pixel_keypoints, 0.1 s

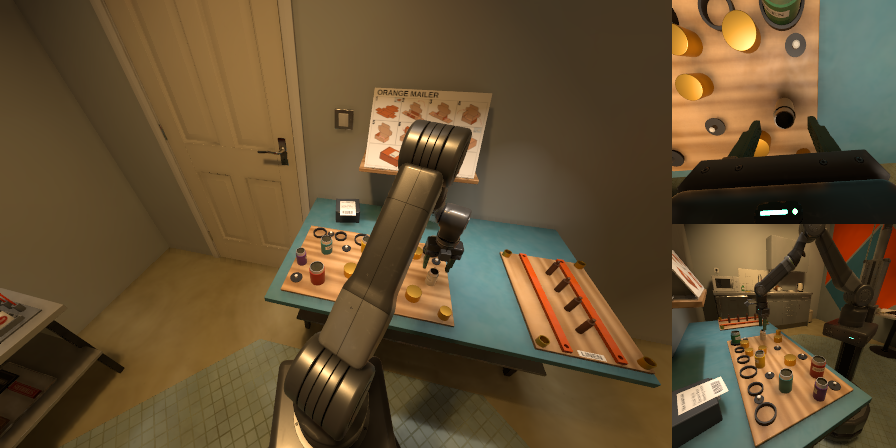R 360 154 875, 0 76 65, 97 15 -18, 66. Base. Camera 1540, 0 -76 -65

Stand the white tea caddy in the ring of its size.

R608528503586560503611566503 B500500500
